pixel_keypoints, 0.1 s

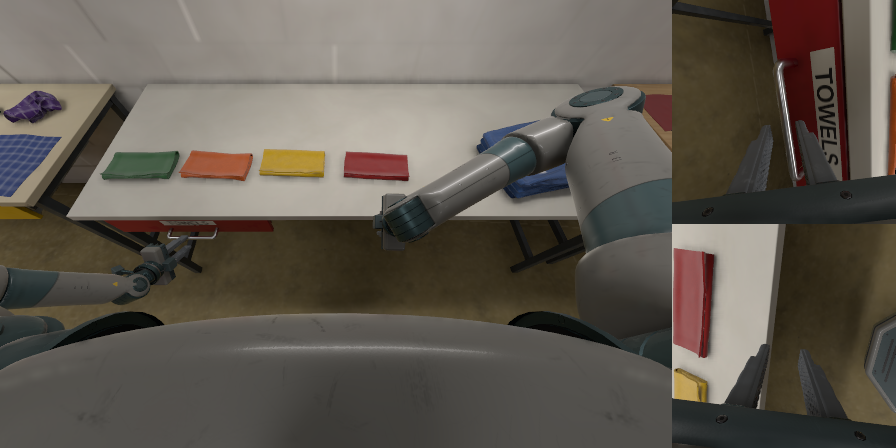R 135 2 694, 1 4 100, -2 100 -4, 39. L -565 72 880, 0 -41 91, 0 -91 -41, 31. Base. Head 0 62. Camera 1547, 0 -47 -88

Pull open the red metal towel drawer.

R554497500 L333547520350512518354530518 B500500500
